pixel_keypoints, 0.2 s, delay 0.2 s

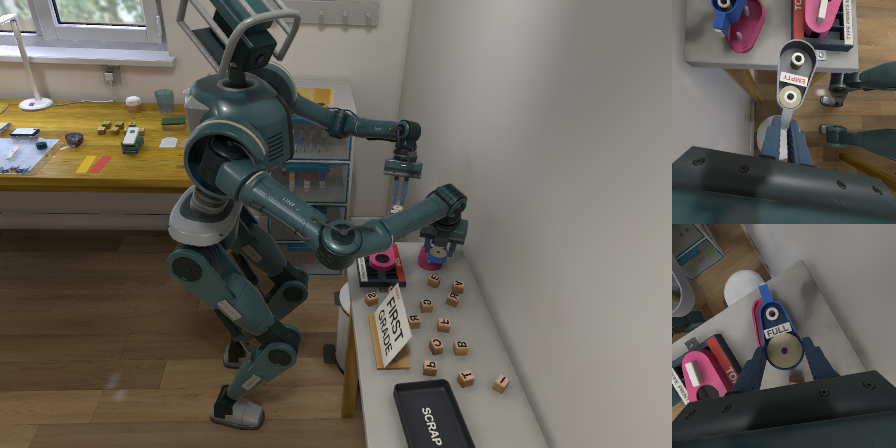R 274 68 1268, 5 59 81, 96 18 -19, 51. L 190 -72 1447, -12 98 14, -99 -13 10, 10. Base. Camera 832, 5 -82 -57

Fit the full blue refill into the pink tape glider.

R600499523583535521605541522 L566405500558462500564464500 B500500500
